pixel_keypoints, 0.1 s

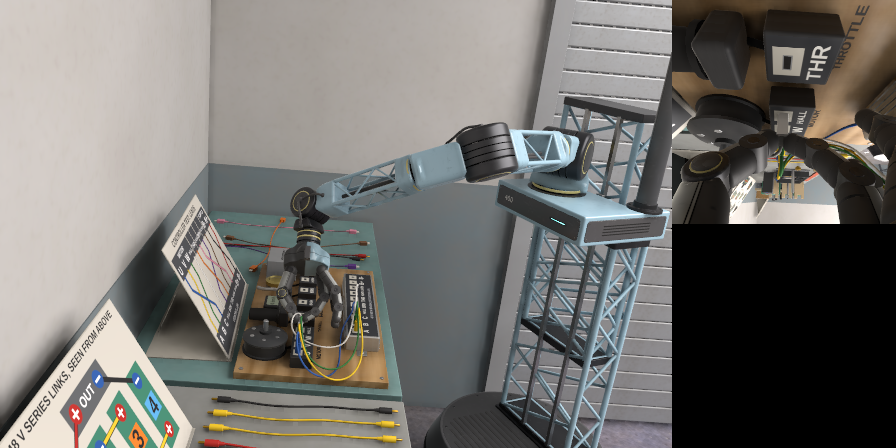R -80 215 1541, -7 93 -35, 100 8 4, 2, tips 0 -17 177, 30 81 178, 0 9 175, -30 81 178. Base. Camera 1612, 8 -94 -32

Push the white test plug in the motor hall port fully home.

R470562500463634500469634500t500508498i500500500m500487494r500501500 B500500500
